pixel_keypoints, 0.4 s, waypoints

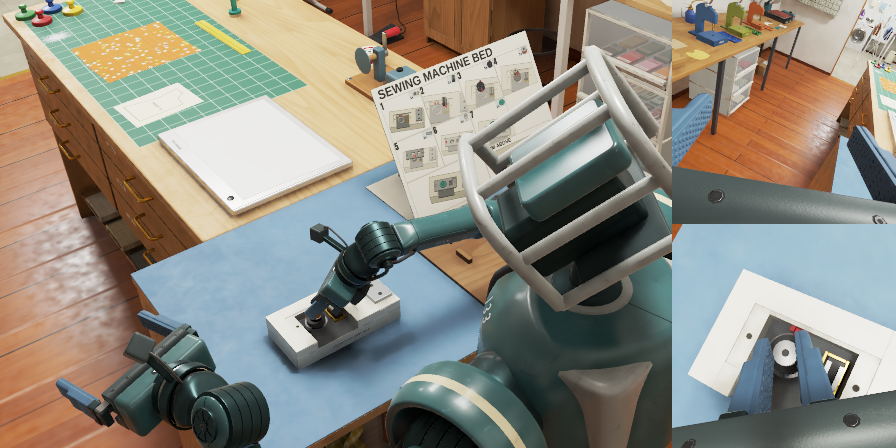R -37 147 1487, -50 55 67, 34 -59 73, 19. L -259 149 960, -75 -20 64, 62 -56 55, 110. Base. Camera 1082, -8 -79 -60

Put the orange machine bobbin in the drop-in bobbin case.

R513574502477630507480618498 L339743500 B500500500
